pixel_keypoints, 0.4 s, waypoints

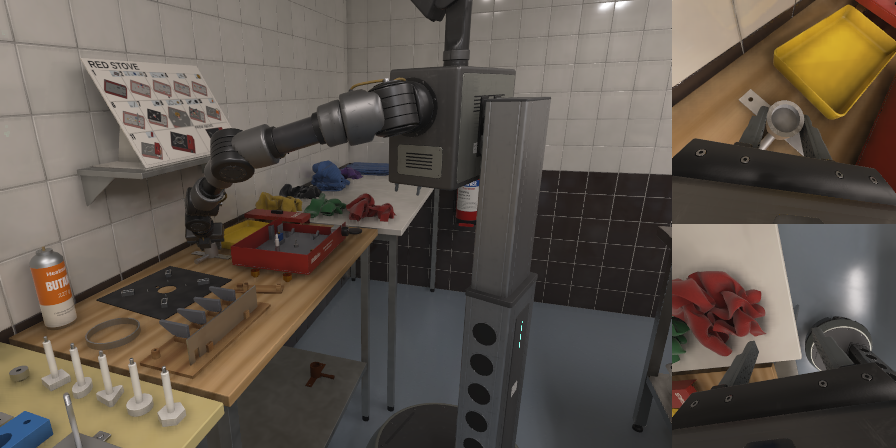R 285 -135 1685, -6 90 44, 93 20 -29, 76. L -415 73 1403, -8 47 88, 99 -7 13, 44. Camera 513, -2 -95 -30

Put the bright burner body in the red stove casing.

R574405500 L368499495383522496367525496
